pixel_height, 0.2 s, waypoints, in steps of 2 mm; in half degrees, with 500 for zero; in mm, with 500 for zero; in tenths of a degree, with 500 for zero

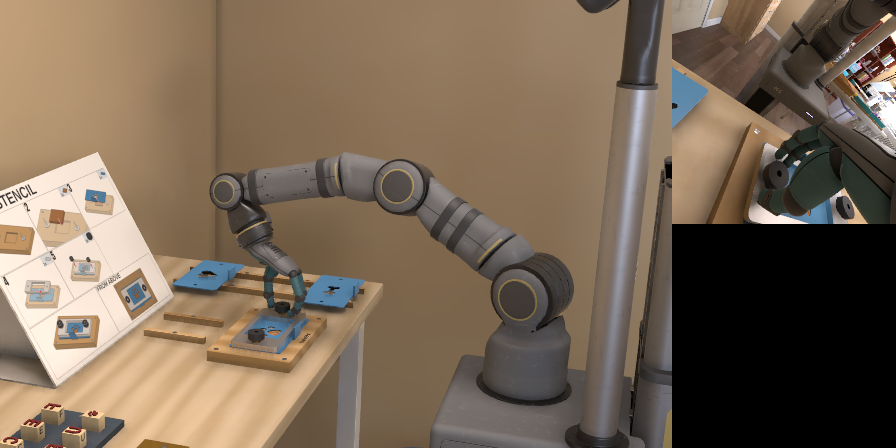R -69 654 1737, 0 100 1, 81 0 -59, 37, tips 13 15 104, 20 64 105, 5 64 106. Base. Camera 1549, 1 28 96, 100 -4 0

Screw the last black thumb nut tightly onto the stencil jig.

R282304448500500500494t500505500i500495500m500494500 B500500500
